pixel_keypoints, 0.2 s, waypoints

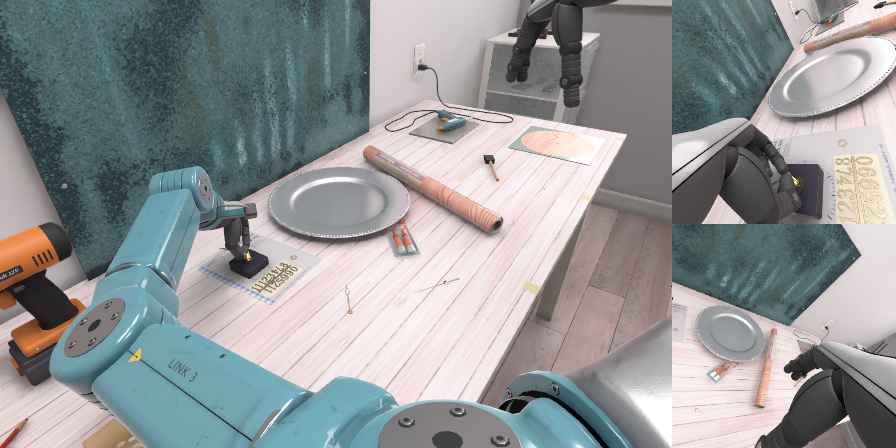R 258 -176 535, 3 84 54, -19 -53 83, 96, tips 15 -12 123, 21 106 124, 4 106 125. L -168 51 794, 20 81 56, 5 56 -83, 0, tips 18 -36 106, 19 -54 107, 7 -43 69. Camera 1254, -3 -84 -54

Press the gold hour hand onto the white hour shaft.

R726134502732309502678274501 L389466506409550505410541505t501497499i500502499m500500500
